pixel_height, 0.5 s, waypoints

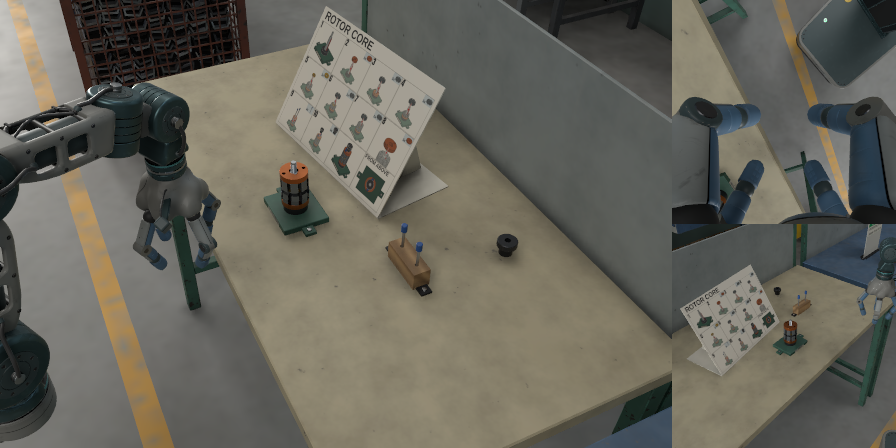R -254 841 873, 0 100 1, -75 0 66, 72, tips 0 -45 157, 46 0 157, 0 46 157, -45 0 157. Base. Camera 1024, 0 67 74, 100 0 0

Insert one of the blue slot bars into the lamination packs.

R183244183500500500501t500500500i500500500m500501500r500500500 B609493422
